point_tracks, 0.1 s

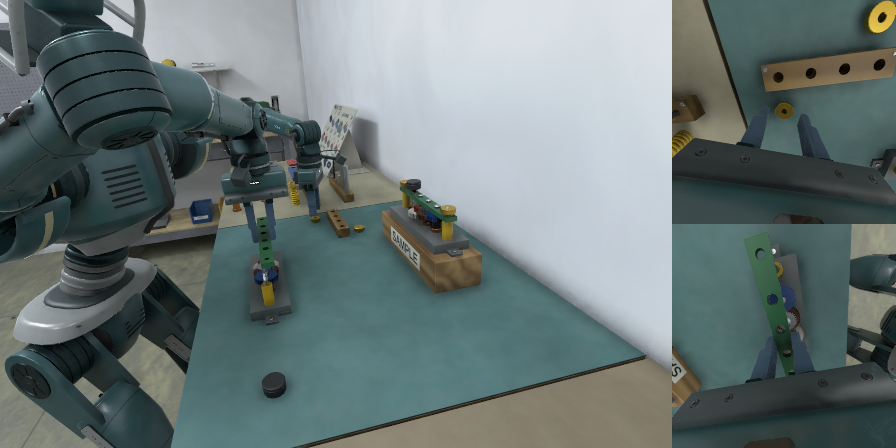R -137 19 700, 8 92 37, -97 16 -18, 21. L -60 -44 1037, 8 92 38, -13 38 -91, 41. Base. Camera 384, -8 -92 -37
0: (252.1, 171.3, 0.655)
1: (273.5, 231.2, 0.704)
2: (251.8, 234.8, 0.696)
10: (309.1, 165.6, 0.992)
11: (311.6, 211.3, 1.009)
12: (315.6, 203.8, 1.065)
base: (0.000, 0.000, 0.000)

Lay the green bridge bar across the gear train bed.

0: (248.8, 174.8, 0.666)
1: (264.7, 234.5, 0.712)
2: (254.3, 236.2, 0.708)
